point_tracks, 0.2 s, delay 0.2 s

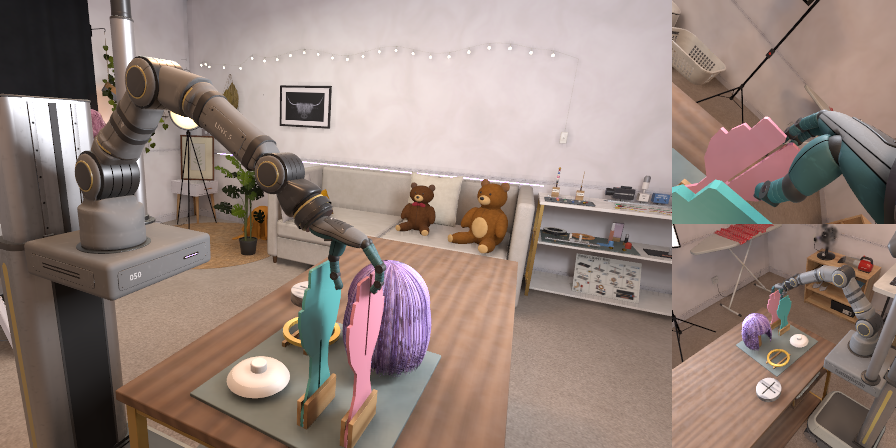R 33 94 624, 14 98 15, 86 -4 -50, 53, tips 13 6 104, 18 72 105, 3 72 105. Base. Camera 522, 5 -97 -25
0: (345.8, 207.8, 0.605)
1: (336.1, 281.9, 0.642)
2: (377.2, 283.4, 0.605)
3: (0.013, 0.006, 0.104)
4: (0.018, 0.072, 0.105)
5: (0.003, 0.072, 0.105)
base: (0.000, 0.000, 0.000)

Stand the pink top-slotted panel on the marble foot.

0: (345.1, 217.9, 0.610)
1: (335.2, 291.2, 0.646)
2: (376.0, 293.2, 0.609)
3: (0.013, 0.007, 0.104)
4: (0.018, 0.071, 0.105)
